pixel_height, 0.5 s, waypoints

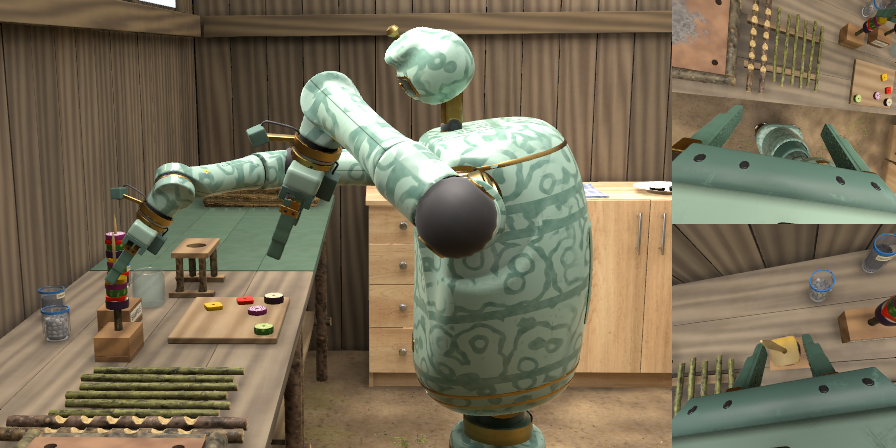R -434 422 1659, -58 81 -4, -6 1 100, 50. L -78 260 1256, -35 90 26, 16 -21 96, 110. Base. Camera 586, 0 19 98, 100 1 0

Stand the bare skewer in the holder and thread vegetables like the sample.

R150265173500500500500 L284231327 B500500500
